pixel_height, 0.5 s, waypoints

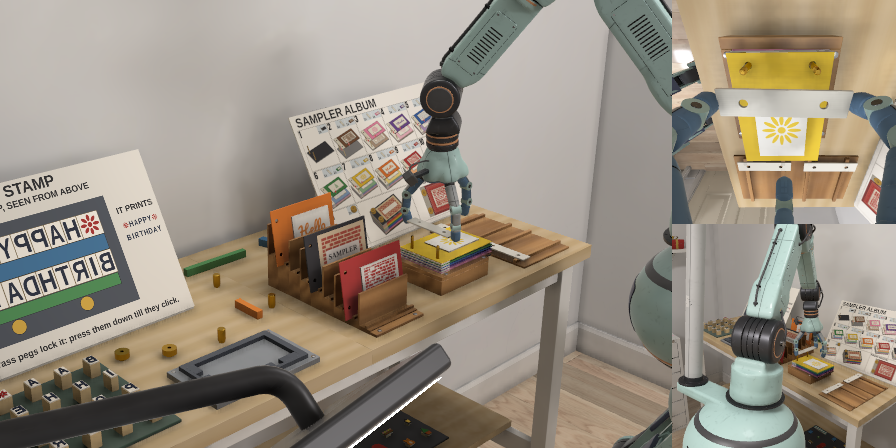R 208 709 1768, 6 100 6, -23 -5 97, 116, tips 0 -69 146, 59 34 146, -53 31 147. Base. Camera 821, 0 38 93, 100 -1 0

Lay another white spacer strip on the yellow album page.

R441221110499500500497t500502500i498497501m500500500 B500500500
